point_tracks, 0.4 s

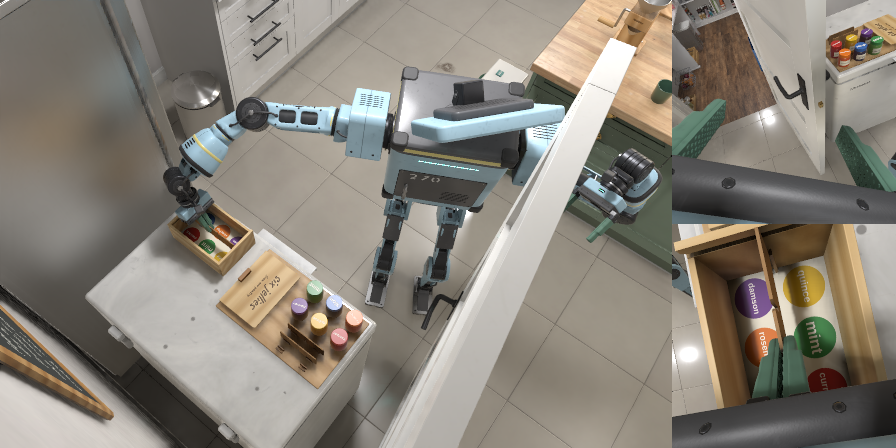R -414 11 1865, 32 67 67, -62 68 -39, 2. L 627 2 1502, -67 73 15, -42 -54 73, 110. Base. Camera 2589, 2 -48 -88
0: (190.1, 200.6, 1.785)
1: (210.5, 224.0, 1.870)
2: (205.8, 228.6, 1.861)
10: (607.5, 190.2, 1.484)
11: (556.3, 210.9, 1.550)
12: (592.0, 237.6, 1.455)
base: (0.000, 0.000, 0.000)

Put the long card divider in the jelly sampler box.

0: (192.0, 205.4, 1.811)
1: (211.8, 228.4, 1.895)
2: (207.6, 232.6, 1.887)
10: (607.5, 190.3, 1.484)
11: (556.3, 210.9, 1.550)
12: (592.0, 237.6, 1.454)
